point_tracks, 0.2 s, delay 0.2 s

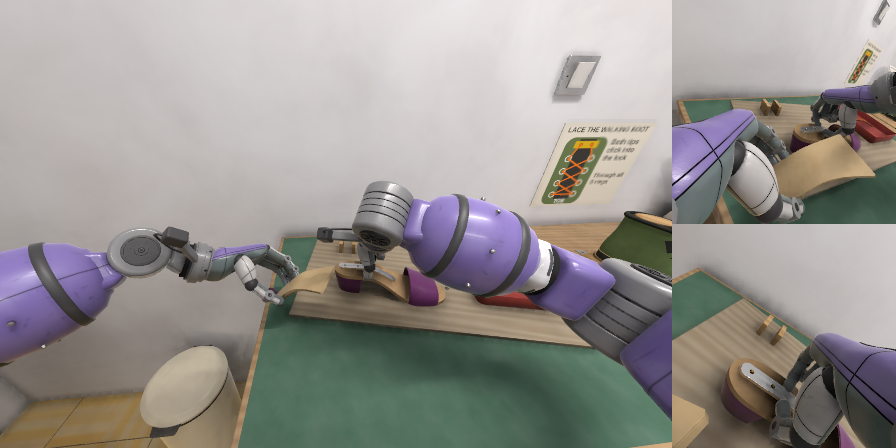R 69 102 488, 5 86 51, 12 -51 85, 4, tips 18 33 106, 18 59 108, 7 45 63, -10 43 56. L -92 117 416, 75 66 6, -31 44 -84, 44, tips 15 -16 124, 21 -75 125, 4 -75 125, -12 -72 121. Base. Camera 369, 0 -89 -46
0: (368.1, 222.3, 0.427)
1: (366.7, 273.8, 0.477)
2: (366.7, 266.1, 0.498)
3: (0.018, 0.033, 0.106)
4: (0.018, 0.059, 0.108)
5: (0.007, 0.045, 0.063)
6: (-0.010, 0.043, 0.056)
10: (235.1, 243.7, 0.409)
11: (276.0, 298.3, 0.389)
12: (293.4, 274.9, 0.443)
13: (0.015, -0.016, 0.124)
14: (0.021, -0.075, 0.125)
15: (0.004, -0.075, 0.125)
16: (-0.012, -0.072, 0.121)
base: (0.000, 0.000, 0.000)

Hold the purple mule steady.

0: (368.0, 222.8, 0.427)
1: (366.7, 274.6, 0.477)
2: (366.6, 266.1, 0.500)
3: (0.018, 0.031, 0.106)
4: (0.017, 0.062, 0.108)
6: (-0.010, 0.043, 0.055)
10: (235.1, 243.7, 0.409)
11: (278.3, 295.2, 0.396)
12: (291.6, 277.3, 0.437)
13: (0.016, -0.037, 0.120)
14: (0.021, -0.063, 0.123)
15: (0.004, -0.069, 0.124)
16: (-0.012, -0.070, 0.121)
